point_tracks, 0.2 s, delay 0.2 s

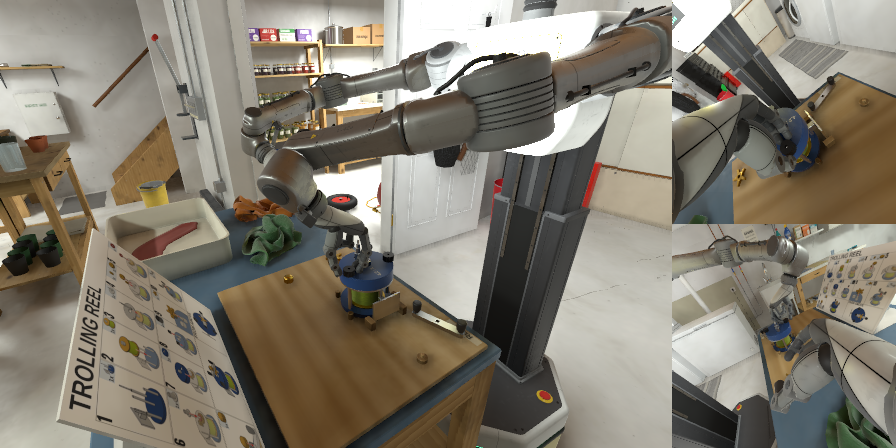R -84 -123 940, 84 51 18, -6 43 -90, 21, tips 15 24 122, 17 77 124, 7 47 80, -11 43 71. L 25 91 665, 4 91 42, -90 22 -37, 27, tips 15 -29 134, 26 -72 135, 7 -72 135, -11 -44 64. Base. Camera 498, -4 -90 -43
0: (270.4, 158.8, 0.917)
1: (307.3, 178.9, 0.958)
2: (305.3, 183.3, 0.921)
3: (0.015, 0.024, 0.122)
4: (0.017, 0.077, 0.124)
5: (0.007, 0.047, 0.080)
6: (-0.011, 0.043, 0.071)
10: (345.4, 213.6, 0.615)
11: (337.0, 269.7, 0.657)
12: (357.0, 263.7, 0.674)
13: (0.015, -0.029, 0.134)
14: (0.026, -0.072, 0.135)
15: (0.007, -0.072, 0.135)
16: (-0.011, -0.044, 0.064)
base: (0.000, 0.000, 0.000)

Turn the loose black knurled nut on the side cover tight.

0: (270.4, 158.7, 0.917)
1: (307.3, 178.8, 0.958)
2: (305.3, 183.2, 0.921)
3: (0.016, 0.024, 0.122)
6: (-0.011, 0.044, 0.071)
10: (346.1, 213.5, 0.613)
11: (345.2, 271.9, 0.647)
12: (350.6, 261.4, 0.682)
13: (0.016, -0.034, 0.134)
14: (0.026, -0.069, 0.135)
15: (0.007, -0.068, 0.135)
16: (-0.011, -0.044, 0.072)
